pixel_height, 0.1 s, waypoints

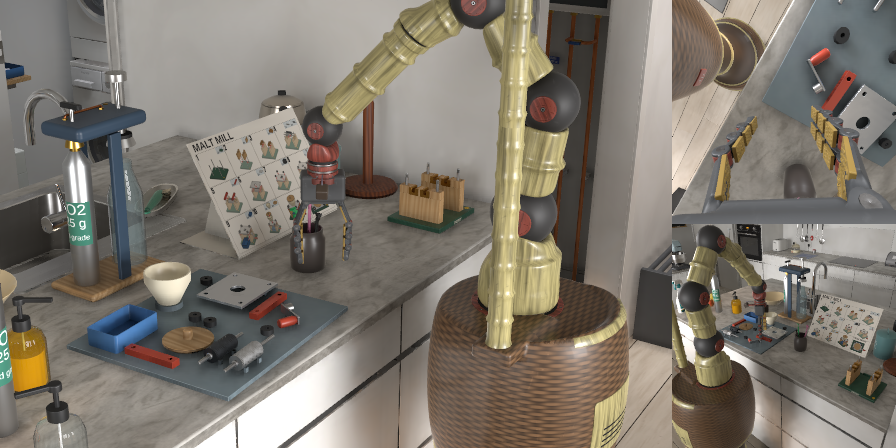R -27 854 2021, 0 100 1, -100 0 -4, 82. Base. Camera 990, 0 36 93, 100 0 0

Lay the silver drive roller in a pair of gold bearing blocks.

R288283120499432500500 B500500500
